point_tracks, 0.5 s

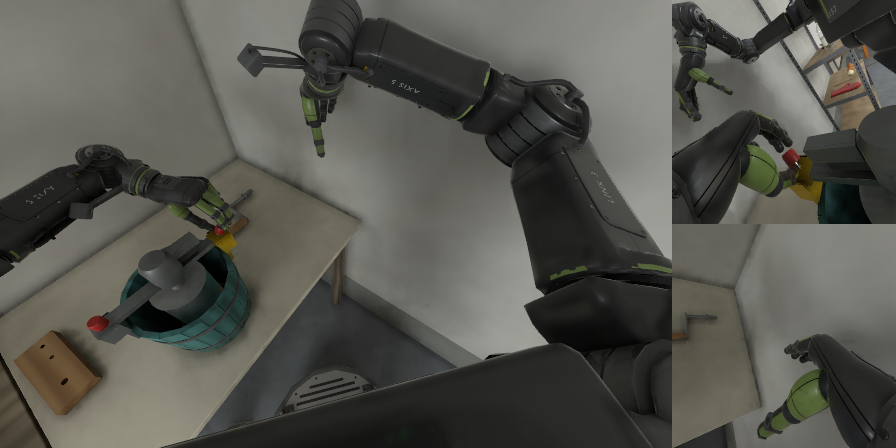R -42 -187 506, 1 61 79, -22 -77 60, 96, tips 15 -12 123, 21 106 124, 4 106 125, -13 107 122, -28 104 102. L -258 2 526, 45 63 63, -88 22 41, 28, tips 15 -26 123, 24 -70 126, 7 -69 125, -10 -41 64, -22 -40 57. Base. Camera 1433, 0 -62 -79
0: (309.6, 69.4, 0.411)
1: (319.7, 149.8, 0.471)
2: (310.5, 119.1, 0.540)
3: (0.015, -0.012, 0.123)
4: (0.021, 0.106, 0.124)
5: (0.004, 0.106, 0.125)
6: (-0.013, 0.107, 0.122)
7: (-0.028, 0.104, 0.102)
10: (167.3, 183.6, 0.450)
11: (209.1, 226.4, 0.536)
12: (224.2, 221.4, 0.516)
13: (0.015, -0.026, 0.123)
14: (0.024, -0.070, 0.126)
15: (0.007, -0.069, 0.125)
16: (-0.010, -0.041, 0.064)
17: (-0.022, -0.040, 0.057)
base: (0.000, 0.000, 0.000)

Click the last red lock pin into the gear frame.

0: (309.4, 69.5, 0.411)
1: (319.5, 149.8, 0.471)
2: (310.3, 119.1, 0.540)
10: (167.3, 183.6, 0.449)
11: (203.3, 228.0, 0.542)
12: (229.3, 220.1, 0.510)
13: (0.016, 0.003, 0.123)
14: (0.024, -0.080, 0.125)
15: (0.007, -0.080, 0.125)
16: (-0.010, -0.040, 0.066)
17: (-0.021, -0.039, 0.060)
